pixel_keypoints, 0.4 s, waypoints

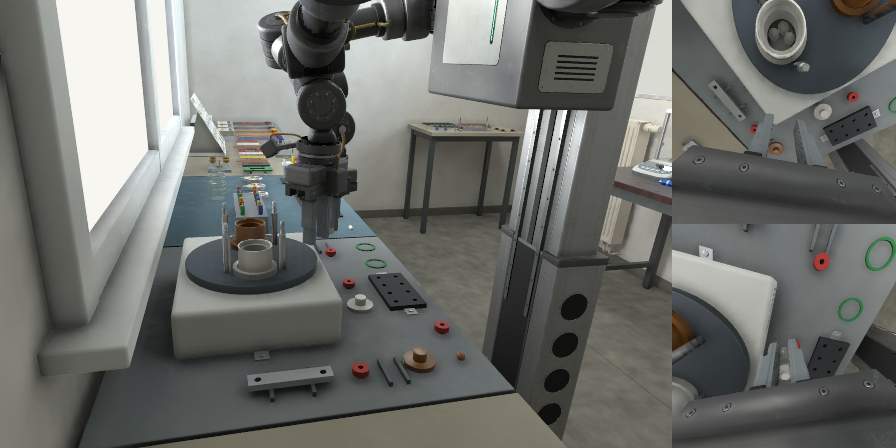R -15 4 985, -3 94 33, 76 -19 62, 13. L -33 16 768, -4 94 33, 52 -26 81, 29. Base. Camera 454, 4 -94 -33

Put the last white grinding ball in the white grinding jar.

R454381357448480361458476364 L558481485558578485546594485 B500500500
